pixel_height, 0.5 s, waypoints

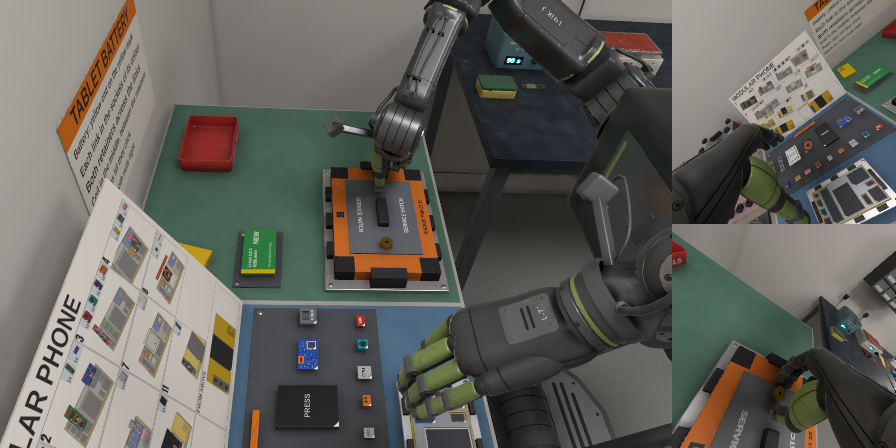R 127 668 752, 0 100 0, 14 0 99, 28, tips 15 26 124, 24 68 125, 6 68 125, -10 40 67, -21 39 60. L 159 463 245, 0 100 0, 100 0 3, 96, tips 15 12 123, 21 -106 124, 4 -106 125, -13 -107 122, -28 -104 102. Base. Camera 710, 5 73 69, 100 -7 0

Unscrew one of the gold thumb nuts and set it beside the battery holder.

R378179041500499500489t500504500i500493500m500493500l500500500 L468375247 B500500500
